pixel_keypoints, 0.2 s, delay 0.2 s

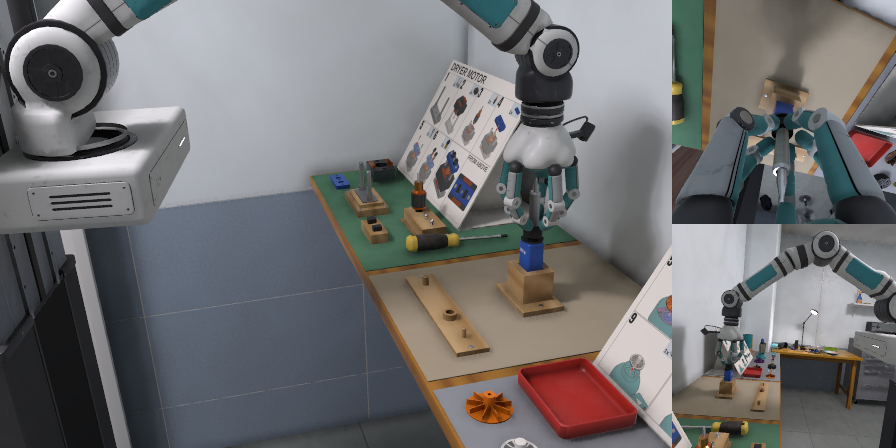R 305 -10 1022, 6 92 39, -40 38 -84, 27, tips 0 -22 146, 18 -11 145, 16 14 146, -8 20 146, -22 -1 146. Base. Camera 550, -6 -92 -39

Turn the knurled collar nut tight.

R695295466699401483694428453t500482500i519498501m508518501r485512501l485489501 B500500500
